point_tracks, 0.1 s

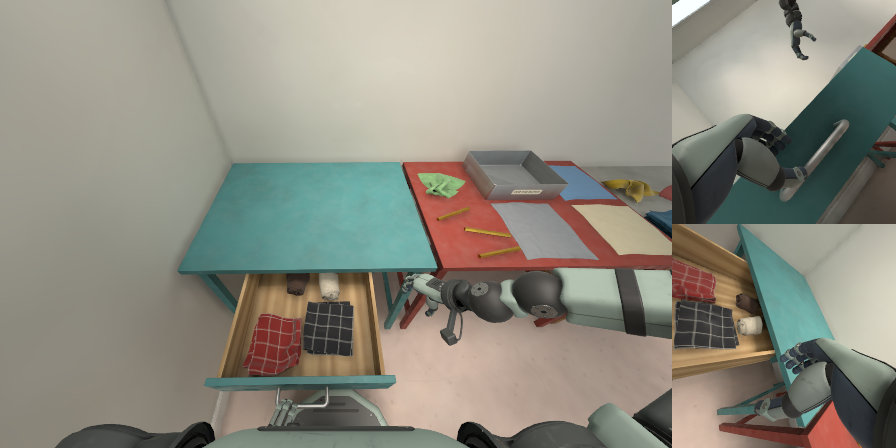R 209 198 577, 0 66 75, -56 -62 55, 60, tips 13 3 105, 18 75 105, 3 76 106, -10 76 103. L -117 497 585, 27 -11 96, -22 96 17, 36, tips 12 -15 104, 18 -63 106, 3 -64 105, -10 -64 102. Base. Head 0 48. Camera 1501, 0 -67 -74
0: (431.3, 277.7, 0.487)
1: (428.5, 313.0, 0.555)
2: (404.9, 287.9, 0.599)
3: (0.013, 0.003, 0.105)
4: (0.018, 0.075, 0.105)
5: (0.003, 0.076, 0.106)
6: (-0.010, 0.076, 0.103)
10: (263.8, 466.3, 0.470)
11: (288.1, 422.0, 0.589)
12: (292.0, 404.5, 0.580)
13: (0.012, -0.015, 0.104)
14: (0.018, -0.063, 0.106)
15: (0.003, -0.064, 0.105)
16: (-0.010, -0.064, 0.102)
base: (0.000, 0.000, 0.000)
head: (0.000, 0.838)

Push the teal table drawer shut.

0: (437.5, 279.9, 0.482)
1: (433.3, 315.6, 0.550)
2: (410.0, 289.4, 0.595)
4: (0.018, 0.076, 0.105)
10: (267.1, 467.4, 0.477)
11: (290.1, 422.7, 0.597)
12: (293.6, 405.5, 0.587)
